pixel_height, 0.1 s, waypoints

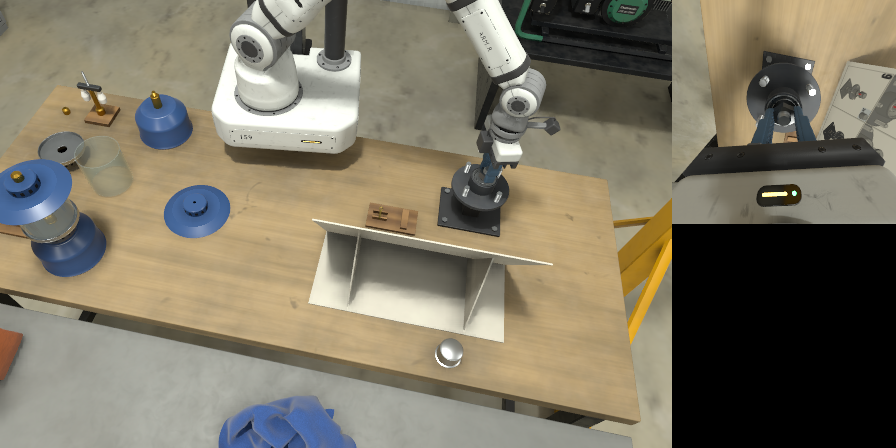R 367 833 709, 0 100 0, 6 0 -100, 28. Base. Camera 989, 3 83 56, 100 -4 0

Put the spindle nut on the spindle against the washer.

R487171156499512499474 B499500500
